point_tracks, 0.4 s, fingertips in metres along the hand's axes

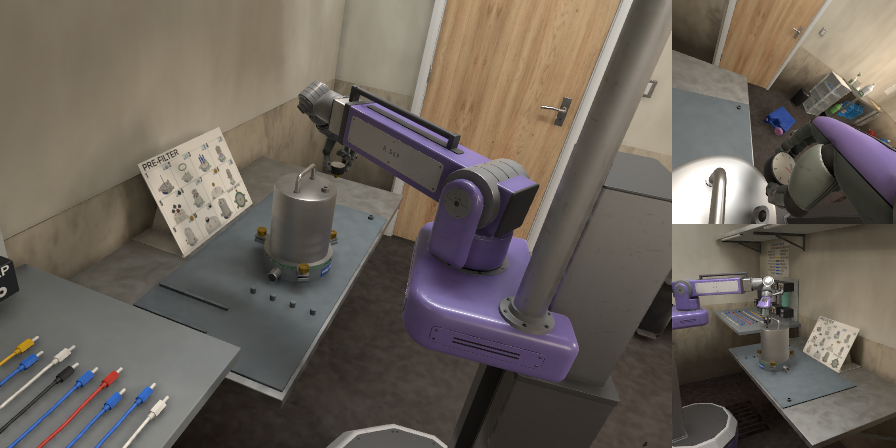R 5 -162 1349, -15 86 49, 85 -14 51, 36, tips 14 20 122, 24 70 123, 6 71 123, -8 29 64, -17 31 57. Base. Camera 1555, 14 -86 -49
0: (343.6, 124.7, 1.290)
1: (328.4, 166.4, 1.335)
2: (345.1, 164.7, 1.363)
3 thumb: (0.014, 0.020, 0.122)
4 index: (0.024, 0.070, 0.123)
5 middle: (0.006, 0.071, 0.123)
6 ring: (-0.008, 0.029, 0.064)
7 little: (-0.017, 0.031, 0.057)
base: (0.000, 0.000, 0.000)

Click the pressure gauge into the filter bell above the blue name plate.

0: (333.7, 128.5, 1.256)
1: (320.8, 171.1, 1.303)
2: (333.5, 169.8, 1.324)
3 thumb: (0.017, 0.049, 0.112)
4 index: (0.022, 0.053, 0.119)
5 middle: (0.006, 0.055, 0.118)
6 ring: (-0.008, 0.029, 0.063)
